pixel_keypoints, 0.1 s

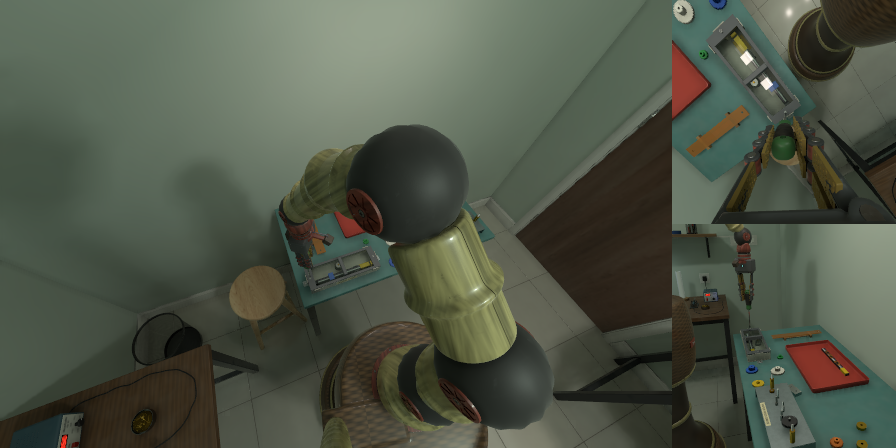R -95 116 853, 2 55 84, -25 81 -53, 31. Base. Camera 1745, 0 -55 -83

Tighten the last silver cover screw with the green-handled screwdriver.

R467522503471544494472551513 B500500500
